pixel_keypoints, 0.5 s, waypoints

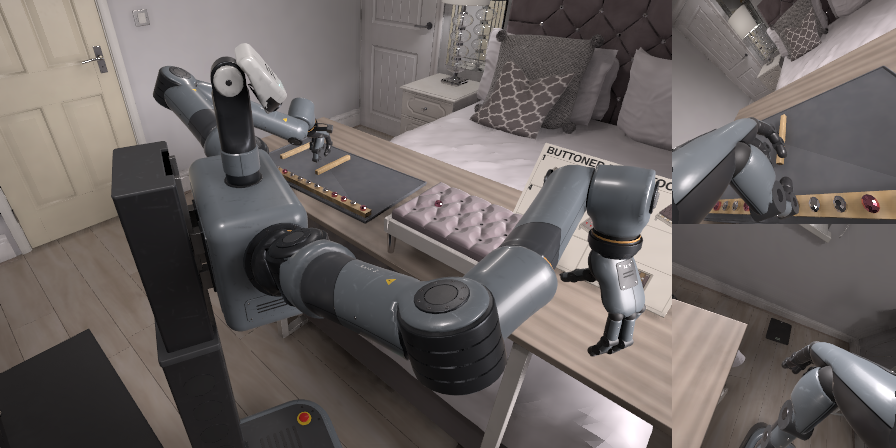R 414 139 714, -14 50 85, 34 83 -44, 96, tips 17 -13 122, 29 102 125, 6 107 124, -18 107 121. L -49 -221 1464, 2 82 57, -32 54 -78, 15, tips 17 -25 108, 26 -68 109, 6 -44 75, -13 -40 66. Base. Camera 767, -2 -83 -56

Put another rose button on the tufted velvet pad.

R803582500t500500500i501503498m500500500r500500500 L439344579442395573442387578t500500500i500501500m500500500r500500500 B500500500
